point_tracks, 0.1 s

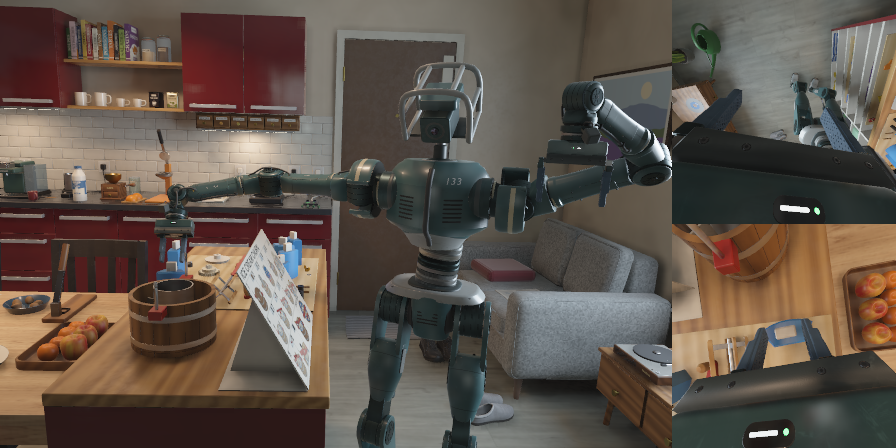R -500 105 1498, 2 94 -35, -100 -1 -10, 48. L 497 -54 1043, -3 98 20, -92 -10 37, 110. Base. Camera 564, 3 -98 -20
0: (174.6, 220.5, 1.540)
1: (182.3, 257.4, 1.501)
2: (159.5, 257.2, 1.495)
10: (576.2, 140.1, 1.019)
11: (536.1, 194.9, 1.067)
12: (603.5, 200.1, 1.019)
base: (0.000, 0.000, 0.000)

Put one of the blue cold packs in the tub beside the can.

0: (174.8, 224.8, 1.542)
1: (182.4, 261.8, 1.504)
2: (159.7, 261.7, 1.498)
10: (576.2, 140.0, 1.019)
11: (536.0, 194.8, 1.067)
12: (603.4, 200.0, 1.019)
